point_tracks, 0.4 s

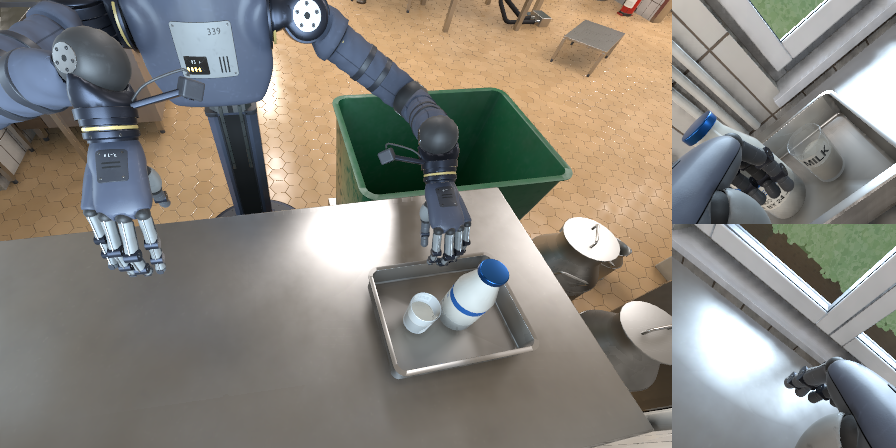R -256 11 476, -6 59 80, 19 80 -57, 96, tips 15 -12 123, 21 106 124, 4 106 125, -13 107 122, -28 104 102. L 187 52 657, -2 76 64, -16 -64 75, 35, tips 15 -23 124, 21 -72 125, 4 -74 125, -12 -75 122, -28 -76 109. Camera 651, 6 -59 -80
0: (120.3, 171.4, 0.380)
1: (163.1, 200.5, 0.510)
2: (153.5, 265.5, 0.443)
3: (0.015, -0.012, 0.123)
4: (0.021, 0.106, 0.124)
5: (0.004, 0.106, 0.125)
6: (-0.013, 0.107, 0.122)
7: (-0.028, 0.104, 0.102)
10: (442.1, 200.3, 0.579)
11: (423.2, 239.5, 0.677)
12: (433.4, 258.5, 0.636)
13: (0.015, -0.023, 0.124)
14: (0.021, -0.072, 0.125)
15: (0.004, -0.074, 0.125)
16: (-0.012, -0.075, 0.122)
17: (-0.028, -0.076, 0.109)

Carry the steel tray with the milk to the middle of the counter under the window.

0: (120.1, 171.1, 0.380)
1: (163.0, 200.3, 0.510)
2: (153.4, 265.2, 0.443)
10: (440.7, 201.7, 0.585)
11: (422.3, 240.5, 0.683)
12: (433.2, 260.7, 0.638)
13: (0.015, -0.020, 0.124)
14: (0.021, -0.073, 0.126)
